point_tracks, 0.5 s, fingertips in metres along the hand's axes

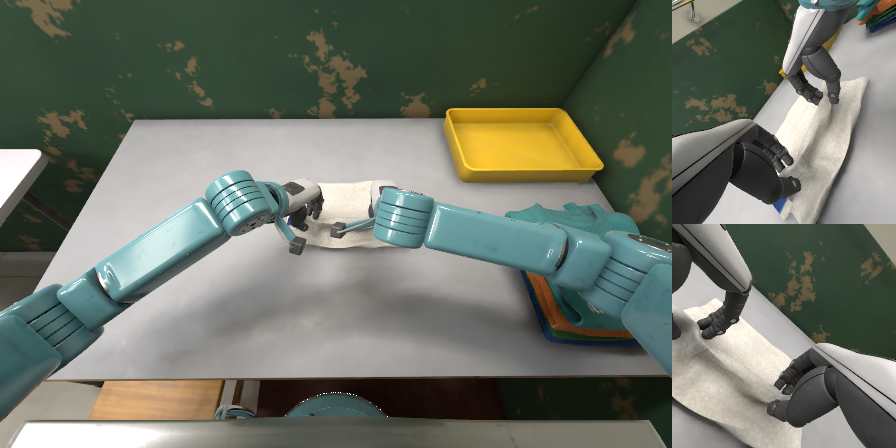R 84 -10 604, 1 47 88, 10 -88 47, 16, tips 15 31 125, 21 62 126, 4 62 125. L -56 -9 604, 5 48 87, -48 78 -40, 18, tips 15 -30 125, 21 -63 125, 4 -62 125. Base. Head 0 56. Camera 532, 0 -56 -83
0: (383.8, 183.7, 0.498)
1: (375.7, 226.1, 0.595)
2: (376.3, 210.6, 0.612)
3 thumb: (0.015, 0.031, 0.125)
4 index: (0.021, 0.062, 0.126)
5 middle: (0.004, 0.062, 0.125)
10: (298.4, 183.5, 0.499)
11: (303.1, 225.8, 0.596)
12: (312.6, 211.6, 0.611)
13 thumb: (0.015, -0.030, 0.125)
14 index: (0.021, -0.063, 0.125)
15 middle: (0.004, -0.062, 0.125)
base: (0.000, 0.000, 0.000)
head: (0.000, 0.980)

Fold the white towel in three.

0: (384.6, 178.2, 0.490)
1: (376.2, 224.9, 0.584)
2: (377.0, 203.8, 0.607)
3 thumb: (0.015, 0.022, 0.125)
4 index: (0.021, 0.071, 0.126)
5 middle: (0.004, 0.071, 0.125)
10: (297.5, 178.1, 0.492)
11: (300.5, 224.7, 0.586)
12: (313.9, 204.9, 0.607)
13 thumb: (0.015, -0.021, 0.125)
14 index: (0.021, -0.073, 0.125)
15 middle: (0.004, -0.073, 0.125)
head: (0.001, 0.978)
